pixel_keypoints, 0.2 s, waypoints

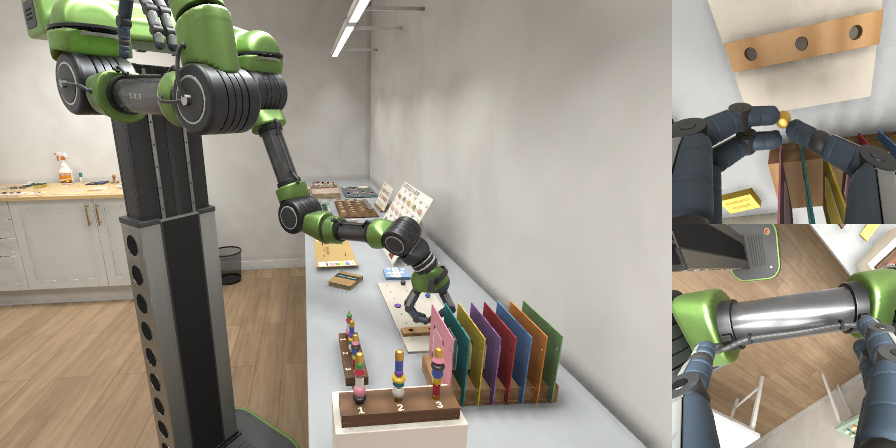R -340 -315 676, 1 96 27, 79 16 -59, 126, tips 0 -75 146, 12 74 147, -12 74 147. L 232 247 961, 2 96 26, 98 3 -19, 3, tips 0 10 130, 12 -12 131, -12 -8 130. Base. Camera 1437, -1 -96 -27

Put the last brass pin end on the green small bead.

R297129500 L567566493568633495562632493t500499499i500502499m500500500 B500500500
